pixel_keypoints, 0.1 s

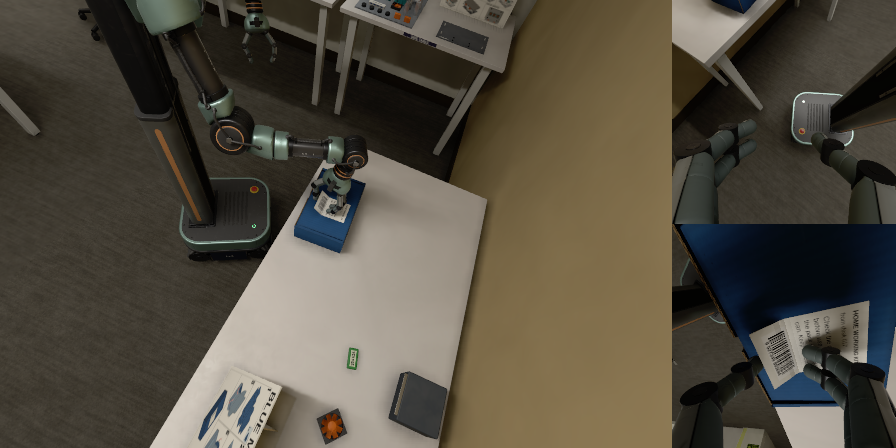R -40 -70 1027, -39 53 76, 80 61 -2, 42, tips 0 -31 146, 12 27 145, -12 29 147. L -288 -638 1214, 4 87 50, -98 12 -13, 59, tips 0 39 145, 12 -38 147, -12 -38 146. Base. Camera 1753, 14 -49 -86

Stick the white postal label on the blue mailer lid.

R499432504477457504495477503t500497500i500517502m500504500 L420198500414254499437252500t500500500i500500500m500500500 B500500500
